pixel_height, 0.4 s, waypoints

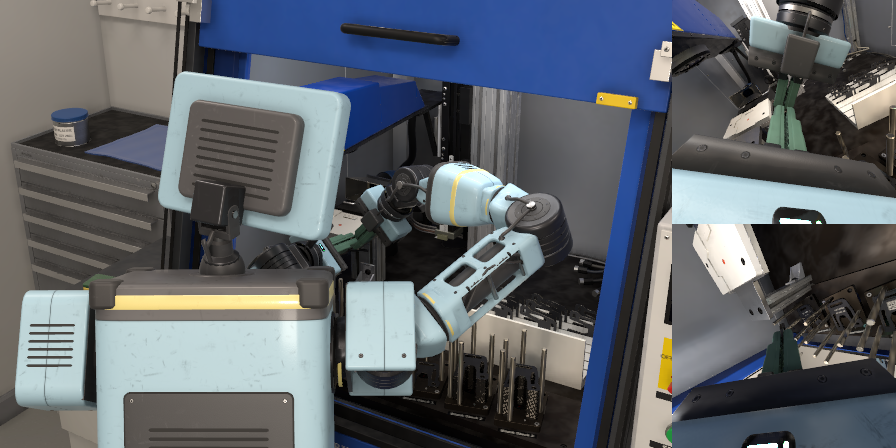R 23 835 1781, -54 75 39, 54 66 -52, 2. L 5 811 1734, 61 12 78, 54 66 -52, 2. Base. Camera 1083, -1 41 91, 100 2 0

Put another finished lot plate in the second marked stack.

R356240249499500500520 L348240271500500500498 B500500500
